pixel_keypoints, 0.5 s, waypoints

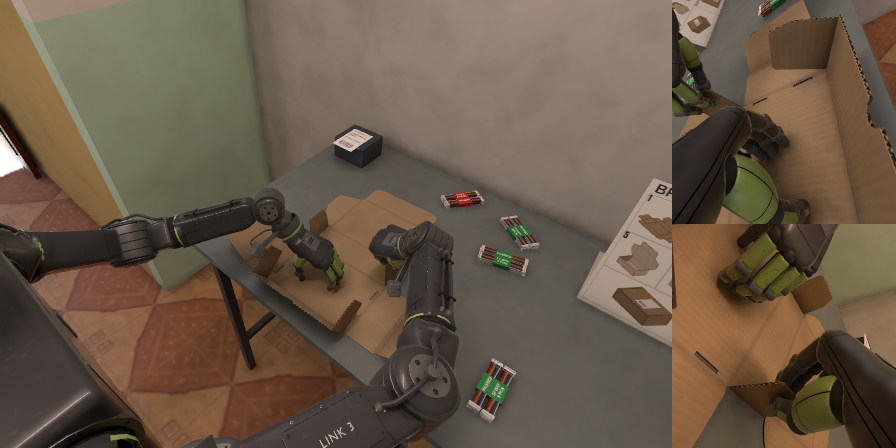R 128 90 913, 25 45 86, -79 -42 45, 0, tips 15 38 124, 21 51 124, 4 52 124, -13 51 122, -28 51 109. L -47 135 927, 0 71 70, -95 -23 24, 57, tips 15 -10 124, 21 -83 125, 3 -82 125, -13 -83 122, -28 -85 110. Base. Camera 759, 0 -72 -70

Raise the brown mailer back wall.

R537535476549565481542559481t502515494i500493497m500498499r501494497l500500500 L476541514468585511491595515t496485499i500501501m501501501r500500500l500501500 B500500500
